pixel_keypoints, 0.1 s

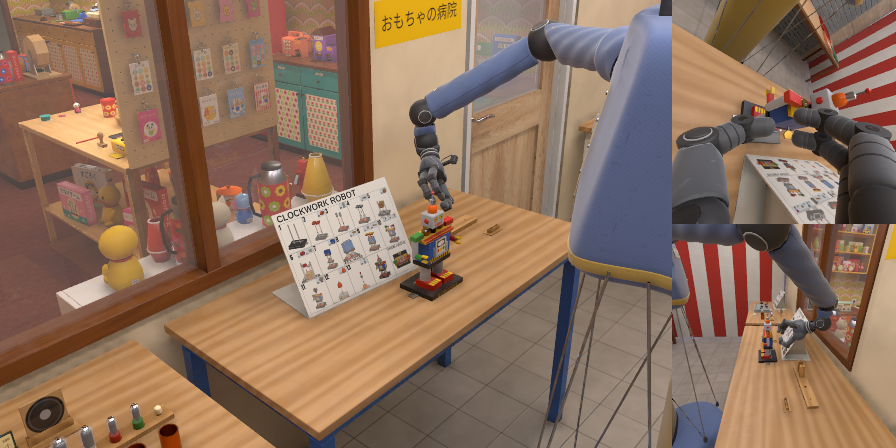R 315 -60 1976, 9 79 -60, -59 -45 -67, 20, tips 0 -22 159, 15 20 160, -15 21 160. Base. Camera 1000, -5 -91 -42

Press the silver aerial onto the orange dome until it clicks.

R598407490609458495605452497t500500500i500500500m500499500 B500500500
